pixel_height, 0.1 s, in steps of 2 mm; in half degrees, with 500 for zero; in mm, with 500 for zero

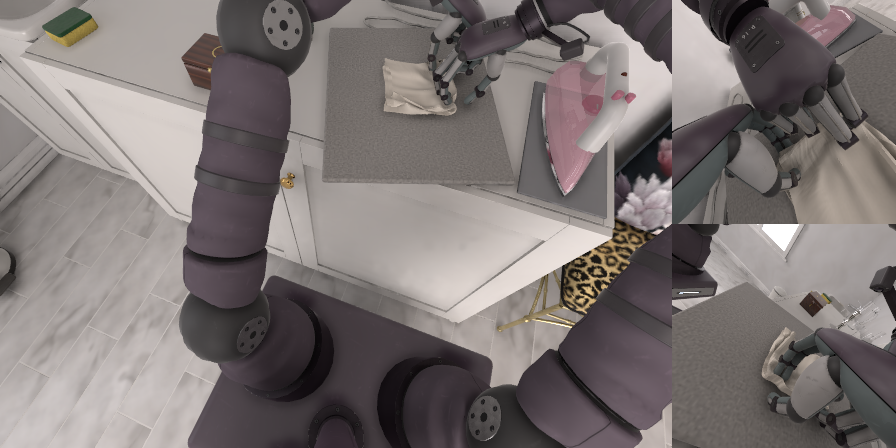R 244 460 519, -9 100 0, -99 -9 8, 26, tips 15 22 139, 24 62 141, 7 63 140, -9 33 70, -22 32 62. L 226 459 609, -12 99 1, -99 -12 9, 25, tips 15 -22 140, 23 -62 141, 6 -62 140, -9 -32 70, -22 -32 63. Camera 1357, 0 89 46, 100 0 0

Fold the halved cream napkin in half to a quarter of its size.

R461093452500500500501t500500500i500500500m500500500r500499499l500500500 L446063452500500500501t500500500i500500500m500500500r500500500l500500500
